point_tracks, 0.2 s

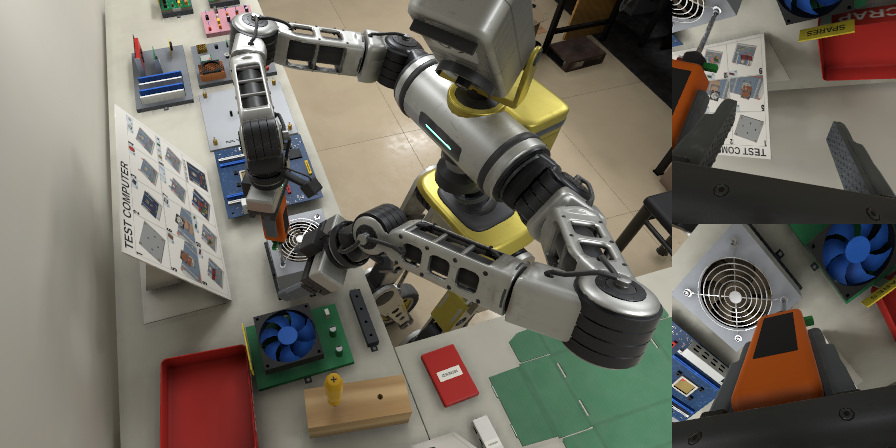R -115 -6 942, 1 60 80, -19 78 -59, 42. L -69 79 829, -62 34 70, -24 77 -59, 80. Base. Camera 996, -1 -60 -80
0: (266.9, 176.4, 0.847)
1: (278.4, 207.1, 0.961)
2: (269.8, 232.6, 0.924)
10: (339.2, 248.4, 0.744)
11: (284.7, 296.3, 0.799)
12: (302.1, 246.5, 0.858)
base: (0.000, 0.000, 0.000)

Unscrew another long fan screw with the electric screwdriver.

0: (267.1, 180.1, 0.855)
1: (277.9, 212.1, 0.966)
2: (270.8, 233.5, 0.935)
10: (338.4, 248.9, 0.745)
11: (284.0, 296.8, 0.800)
12: (301.5, 246.9, 0.858)
